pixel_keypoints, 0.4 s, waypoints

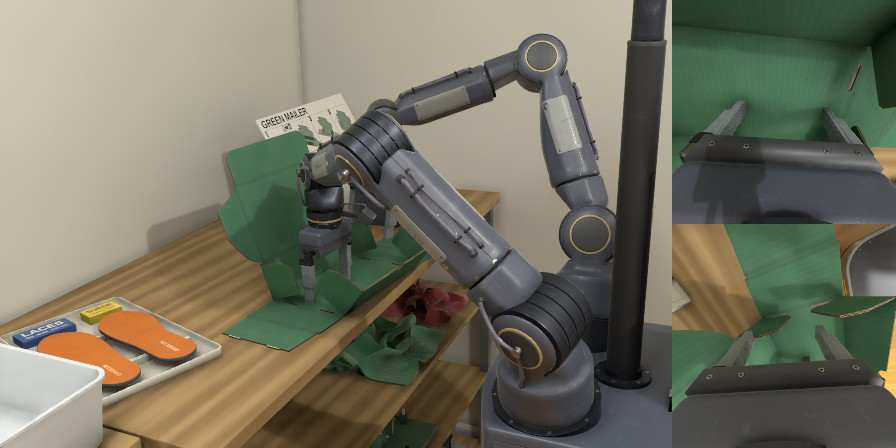R 72 1 1622, -10 92 39, 68 34 -64, 89. L -15 115 1503, 4 95 30, -54 28 -79, 110. Base. Camera 578, -4 -95 -30

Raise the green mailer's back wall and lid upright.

R548425496524496495561521497 L489509502471617500509581503 B500500500
